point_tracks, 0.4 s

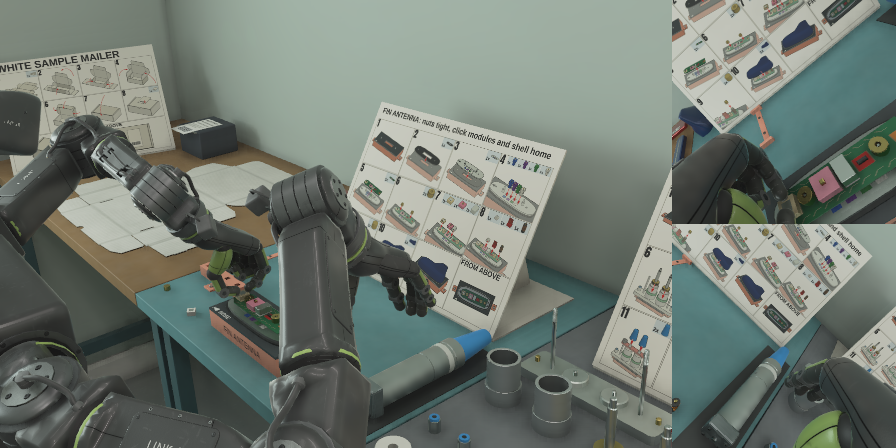R 45 119 950, 6 91 41, 68 -33 65, 96, tips 15 -12 123, 21 106 124, 4 106 125, -13 107 122, -28 104 102. L -147 111 1241, 6 92 39, -81 28 -52, 1, tips 17 -34 106, 19 -56 108, 6 -44 74, -10 -40 66, -21 -39 60. Base. Camera 641, -6 -92 -40
0: (368.2, 231.5, 0.901)
1: (339.7, 342.3, 0.912)
2: (402.4, 302.5, 0.987)
3: (0.015, -0.012, 0.123)
4: (0.021, 0.106, 0.124)
5: (0.004, 0.106, 0.125)
6: (-0.013, 0.107, 0.122)
7: (-0.028, 0.104, 0.102)
10: (233.7, 223.8, 1.194)
11: (236.4, 295.6, 1.236)
12: (248.0, 291.3, 1.247)
13: (0.017, -0.034, 0.106)
14: (0.019, -0.056, 0.108)
15: (0.006, -0.044, 0.074)
16: (-0.010, -0.040, 0.066)
17: (-0.021, -0.039, 0.060)
base: (0.000, 0.000, 0.000)

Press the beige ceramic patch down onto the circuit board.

0: (367.4, 231.4, 0.901)
1: (338.9, 342.2, 0.911)
2: (401.7, 302.4, 0.987)
10: (233.6, 232.6, 1.199)
11: (236.6, 303.6, 1.241)
12: (247.6, 299.4, 1.252)
13: (0.017, -0.037, 0.106)
14: (0.019, -0.051, 0.108)
